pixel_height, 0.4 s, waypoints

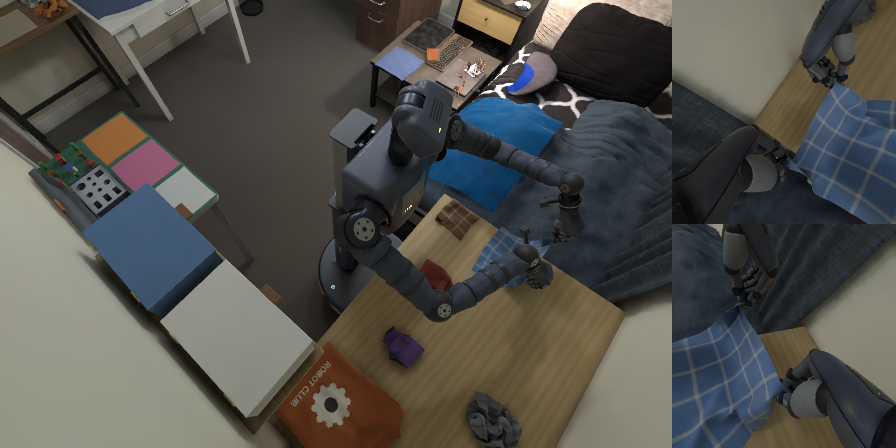R 640 1220 385, -3 100 0, 99 3 -14, 0, tips 14 46 123, 22 51 126, 5 50 125, -13 47 122, -28 49 110. L 758 1205 528, -1 100 3, -36 -3 93, 0, tips 16 -56 119, 21 -62 128, 5 -44 120, -12 -48 122, -27 -49 109. Base. Camera 1310, -3 90 44, 100 3 0

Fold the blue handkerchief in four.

R518270082498499486500t506529484i496478489m500490495r500500500l500501500 L542231095487504496500t502484490i499527489m500499501r500500500l500500500 B500500500
